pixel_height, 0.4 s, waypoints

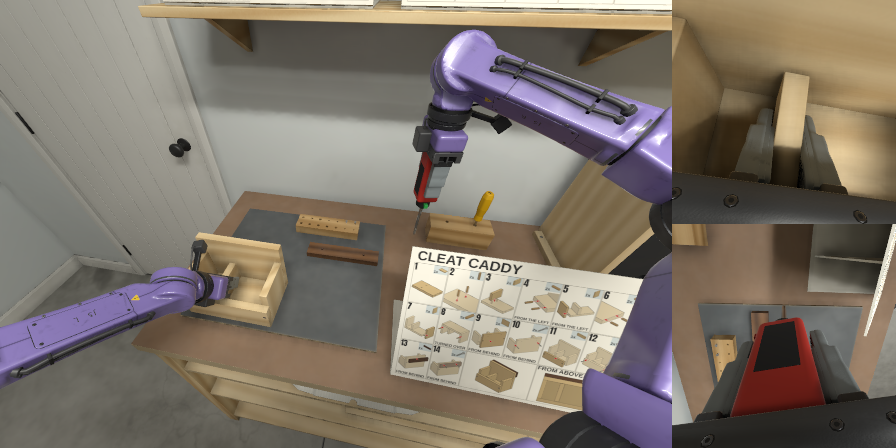R 188 311 452, 0 100 0, 2 0 -100, 46. L -285 599 416, 12 77 63, 98 0 -19, 22. Base. Head -15 43. Camera 656, 0 68 73, 100 0 0

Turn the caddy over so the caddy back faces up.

R428182347500500500490 L228281057500500498479 B500500500
